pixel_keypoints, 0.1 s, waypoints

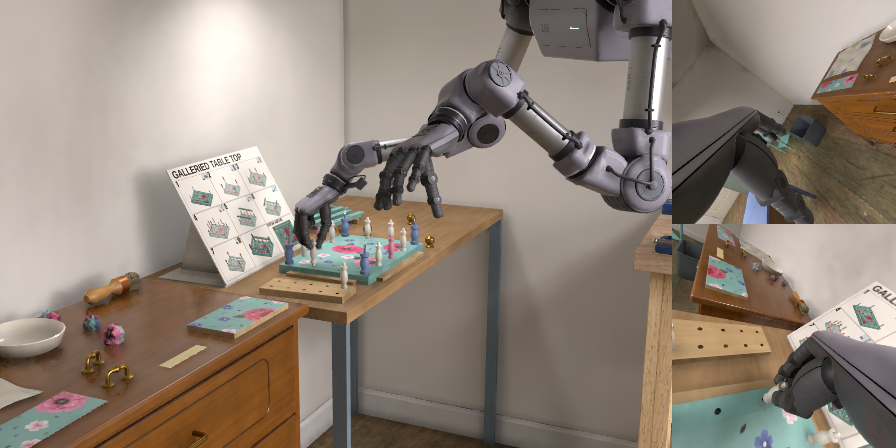R -55 46 2092, -1 99 17, -92 6 -38, 7, tips 14 34 124, 21 57 126, 5 56 125, -12 43 56, -28 40 51. L 118 -27 1369, -3 99 -13, 77 11 62, 96, tips 15 12 123, 26 -105 124, 5 -106 125, -16 -106 122, -40 -102 103. Base. Camera 604, -1 -97 -23

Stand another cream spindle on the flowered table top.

R477458500481531500472532501t502513496i499492497m500495498r500500500l500499501 L575361500 B500500500
